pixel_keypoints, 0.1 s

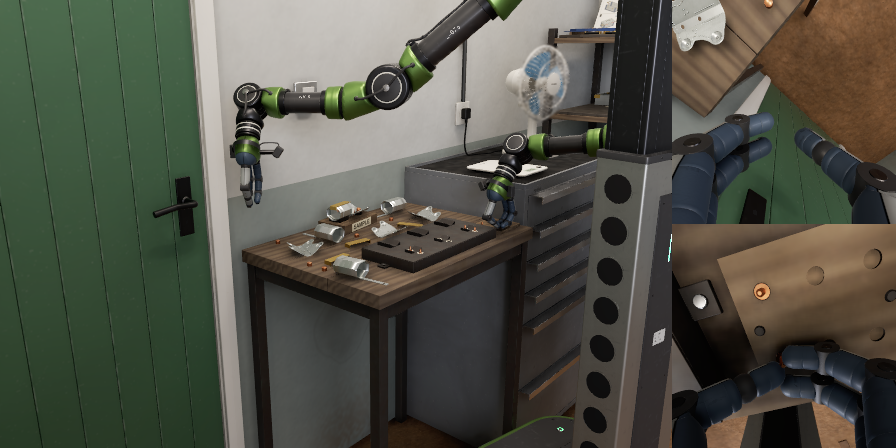R 473 12 1881, 3 96 28, 81 -18 55, 0, tips 0 -8 129, 12 7 131, -12 4 130. L -207 -61 1571, 3 96 28, -11 28 -95, 17, tips 0 17 146, 12 -17 147, -12 -17 147. Base. Camera 558, -2 -96 -28

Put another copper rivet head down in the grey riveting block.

R662444500t500501499i500498498m500500500 L411388500413465498416458502t500500500i500499500m500499500 B500500500
